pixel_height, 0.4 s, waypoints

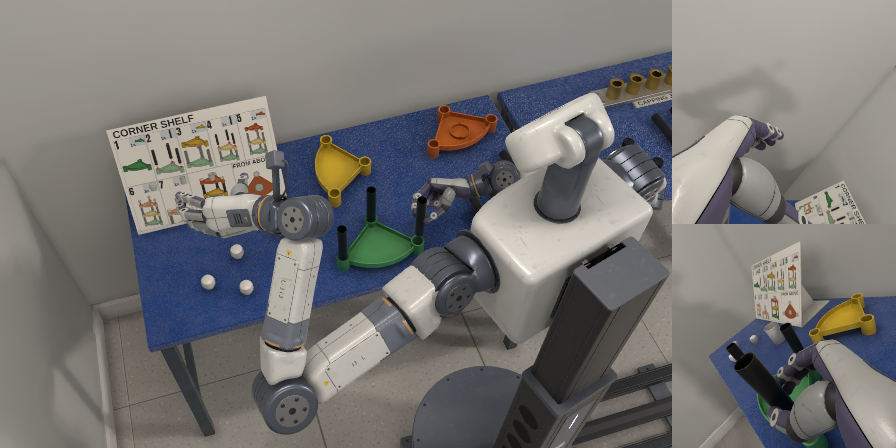R 164 1480 1089, -62 45 -64, -72 0 70, 19, tips 15 28 124, 23 62 125, 7 63 125, -10 43 55, -22 42 51. L -254 1015 814, -39 45 81, 91 3 42, 96, tips 15 12 123, 21 -106 124, 4 -106 125, -13 -107 122, -28 -104 102. Base. Camera 1632, -3 81 58, 100 3 0

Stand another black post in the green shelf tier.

R420217137499500500486t502521493i498489497m499490496r500500500l500500500
